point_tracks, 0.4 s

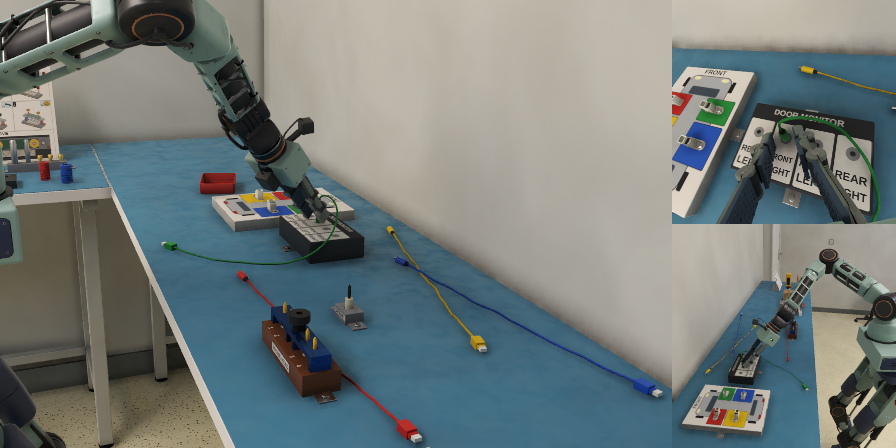R -45 -27 1441, 39 56 73, 77 23 -59, 28. Base. Camera 479, 2 -95 -30
0: (285.1, 171.0, 1.354)
1: (302.9, 206.2, 1.455)
2: (321.3, 211.7, 1.427)
base: (0.000, 0.000, 0.000)

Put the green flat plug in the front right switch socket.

0: (277.6, 158.6, 1.329)
1: (296.2, 195.3, 1.431)
2: (314.8, 200.6, 1.403)
